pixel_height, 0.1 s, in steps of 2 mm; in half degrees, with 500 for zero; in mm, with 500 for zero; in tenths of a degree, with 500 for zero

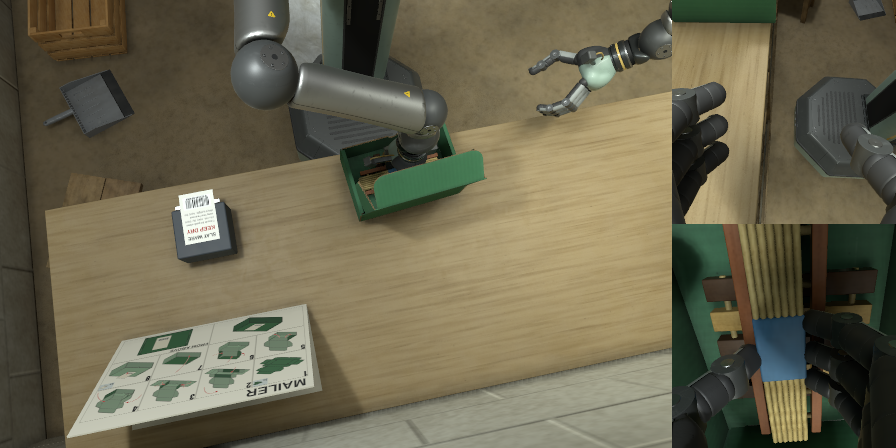R 156 1103 344, 0 100 -1, -26 1 96, 26, tips 0 -24 145, 23 20 146, 0 20 147, -23 20 146. L 466 1033 515, -75 64 -14, -18 0 98, 78, tips 0 49 145, 23 -46 147, 0 -46 146, -23 -47 146. Base. Camera 2009, 0 98 20, 100 0 0

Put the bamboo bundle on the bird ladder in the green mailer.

R401171453500500500485t500512496i500493498m500493498r500493498 L541088488500500500499t500500500i500500500m500500500r500500500 B500500500
